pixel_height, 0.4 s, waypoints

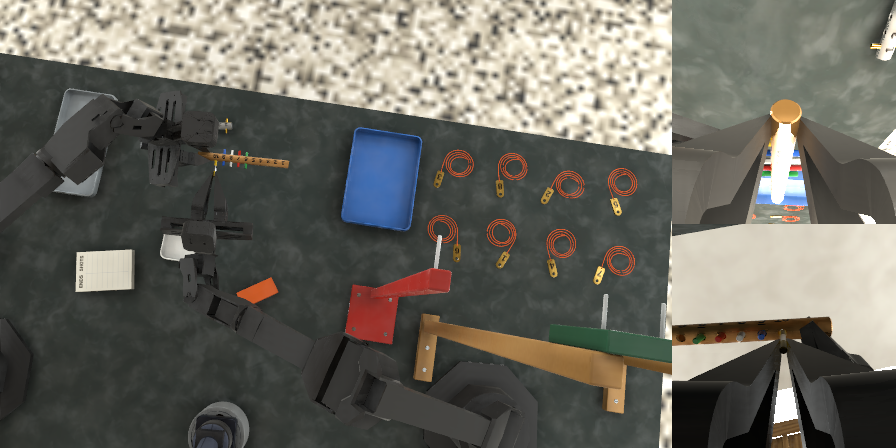R -212 851 215, 5 6 100, -99 -12 5, 3. L -227 847 256, 42 91 -1, 7 -2 100, 13. Camera 965, 0 99 16, 100 0 0

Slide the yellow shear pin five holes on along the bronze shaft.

R213177114500500500498 L205154118500500500495
